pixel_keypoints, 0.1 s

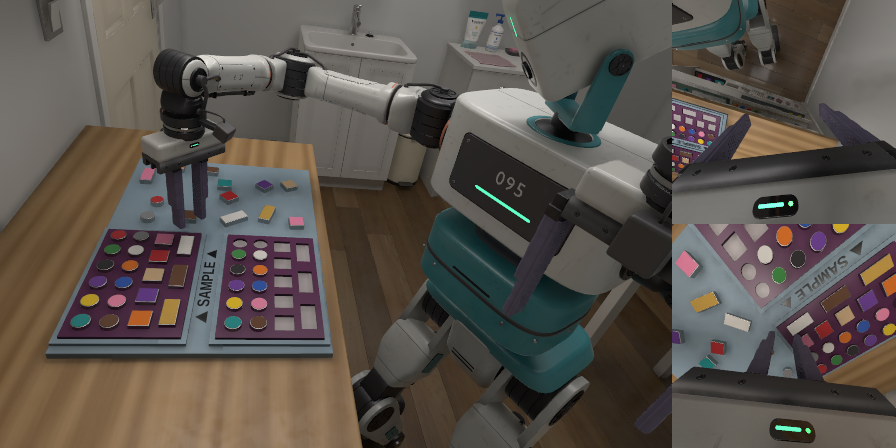R -267 -15 810, -14 81 57, -61 38 -69, 34. L 222 118 408, -15 80 58, 55 55 -62, 128. Base. Camera 562, 15 -80 -58

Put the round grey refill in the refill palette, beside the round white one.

R325386519343465518318480518 L811543499 B500500500
